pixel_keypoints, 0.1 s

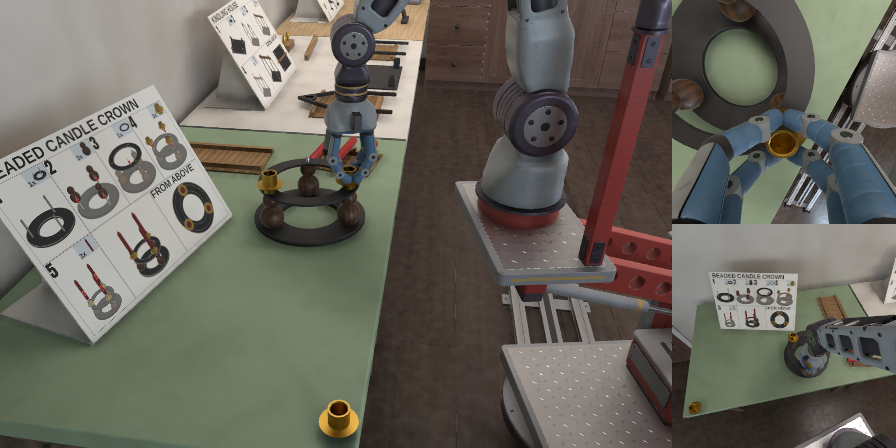R 26 -100 1169, -1 86 52, 97 -11 20, 0, tips 19 -7 147, 18 6 146, -18 8 147, -18 -8 146. Base. Camera 644, 0 -86 -52

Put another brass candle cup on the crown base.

R513333501502423499521420503t499486500i500515500m500513500r500487500 B500500500
